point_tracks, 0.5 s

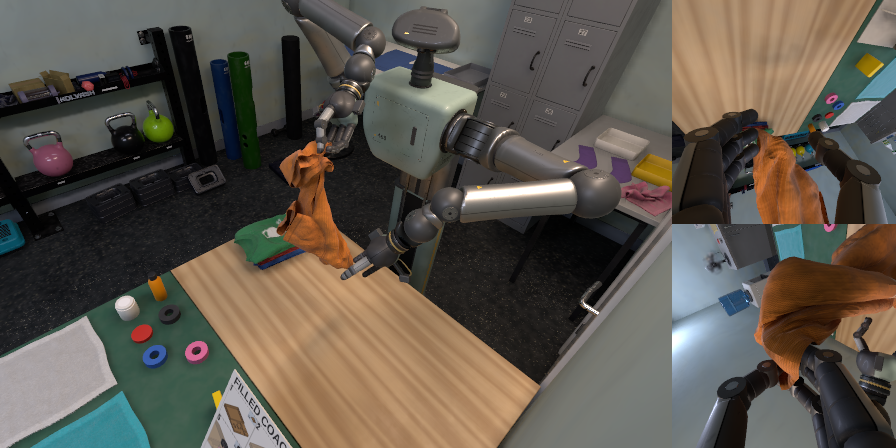R -29 -172 864, -38 88 -29, 49 46 74, 0, tips 0 -5 144, 23 -2 145, 0 12 150, -23 -6 143. L 50 121 995, -61 50 61, -59 22 -77, 58, tips 0 38 146, 23 -38 148, 0 -38 148, -23 -37 148. Base. Camera 1824, 3 -75 -66
0: (341.8, 106.1, 0.899)
1: (319.9, 144.9, 0.856)
2: (324.4, 150.3, 0.871)
3: (0.000, -0.005, 0.144)
4: (0.023, -0.002, 0.145)
5: (0.000, 0.012, 0.150)
6: (-0.023, -0.006, 0.143)
10: (385.6, 248.0, 0.921)
11: (345.5, 274.1, 0.965)
12: (362.1, 264.6, 1.025)
13: (0.000, 0.038, 0.146)
14: (0.023, -0.038, 0.148)
15: (0.000, -0.038, 0.148)
16: (-0.023, -0.037, 0.148)
base: (0.000, 0.000, 0.000)

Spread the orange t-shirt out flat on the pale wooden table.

0: (341.8, 106.0, 0.899)
1: (319.9, 144.9, 0.856)
2: (324.4, 150.2, 0.871)
3: (0.000, 0.007, 0.137)
4: (0.023, -0.006, 0.143)
5: (0.000, -0.006, 0.143)
10: (385.6, 248.0, 0.921)
11: (343.0, 275.5, 0.956)
12: (364.3, 263.4, 1.034)
13: (0.000, 0.050, 0.145)
14: (0.023, -0.048, 0.147)
15: (0.000, -0.048, 0.147)
16: (-0.023, -0.048, 0.147)
